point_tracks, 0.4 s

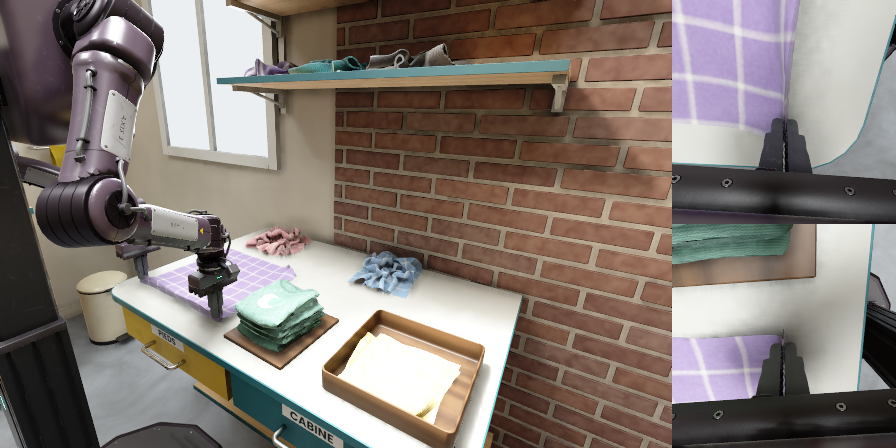R -309 227 881, -2 95 31, -56 24 -79, 2. L -606 159 1069, -2 95 31, -56 24 -79, 2. Base. Camera 530, 1 -95 -32
0: (211.5, 268.5, 0.844)
1: (219.1, 308.9, 0.890)
2: (212.0, 312.7, 0.872)
10: (136.0, 237.6, 1.033)
11: (138.4, 274.8, 1.061)
12: (145.4, 272.3, 1.078)
base: (0.000, 0.000, 0.000)

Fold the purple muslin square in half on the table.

0: (216.1, 268.8, 0.856)
1: (218.9, 311.2, 0.891)
2: (211.9, 314.1, 0.873)
10: (140.9, 238.2, 1.045)
11: (138.6, 275.9, 1.062)
12: (145.1, 274.3, 1.079)
